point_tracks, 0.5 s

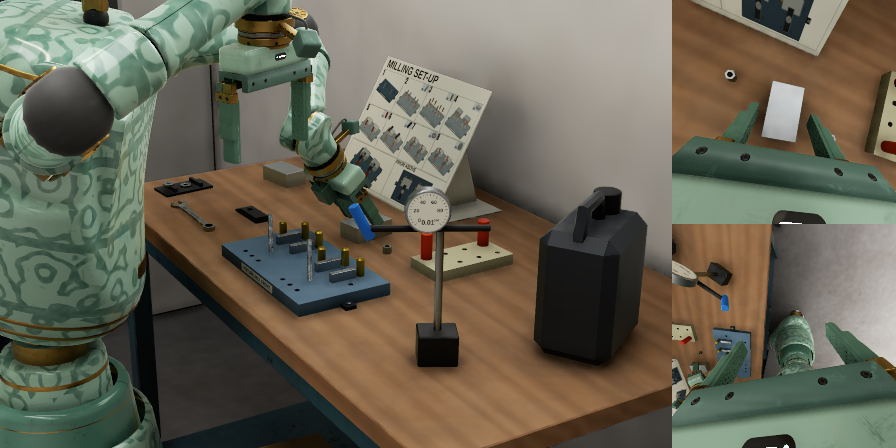R -83 -100 1350, 0 93 36, -63 28 -72, 110. L 44 -16 1949, 45 64 62, 63 27 -73, 68. Base. Camera 716, -1 -94 -35
0: (264.0, 41.2, 1.307)
1: (301.5, 128.4, 1.397)
2: (228.3, 152.4, 1.303)
10: (329.4, 167.2, 1.875)
11: (377.0, 220.5, 1.917)
12: (344.3, 207.1, 1.981)
base: (0.000, 0.000, 0.000)

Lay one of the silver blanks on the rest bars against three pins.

0: (263.9, 41.2, 1.307)
1: (301.3, 128.4, 1.397)
2: (228.2, 152.4, 1.303)
10: (332.1, 177.6, 1.885)
11: (379.4, 230.3, 1.927)
12: (346.8, 216.7, 1.991)
